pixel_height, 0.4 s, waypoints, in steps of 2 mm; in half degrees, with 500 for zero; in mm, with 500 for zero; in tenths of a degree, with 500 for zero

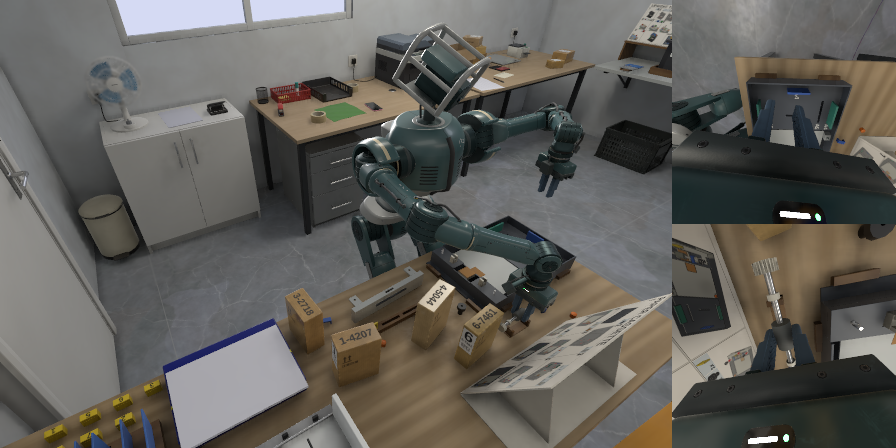R 495 830 667, 0 100 0, -55 0 84, 23. L 691 681 1057, 0 100 0, 32 0 -95, 26. Base. Camera 1673, -1 61 79, 100 2 0

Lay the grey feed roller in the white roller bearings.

R507287445501451500477 L545190496 B500500500
